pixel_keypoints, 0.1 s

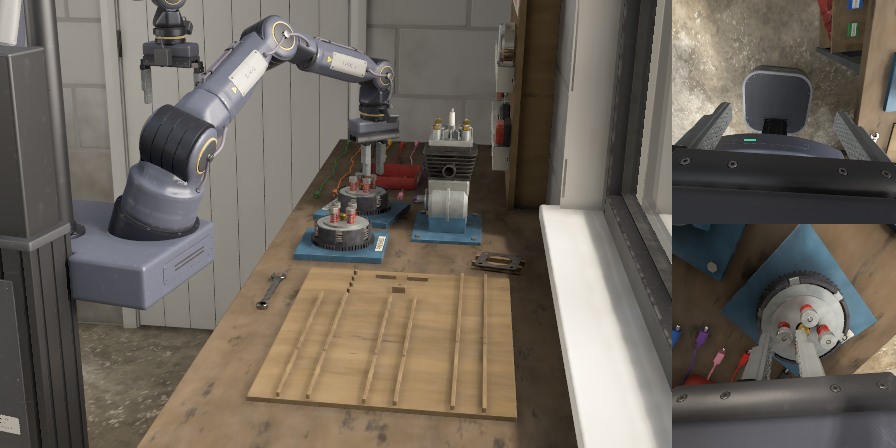R 86 -126 2179, 0 95 31, -87 15 -47, 25. L -348 -266 2014, 0 95 31, 94 11 -31, 110. Base. Camera 668, 0 -95 -31

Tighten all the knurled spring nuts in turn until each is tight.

R537348502544422502528425502 L335229500365317500311311500 B500500500
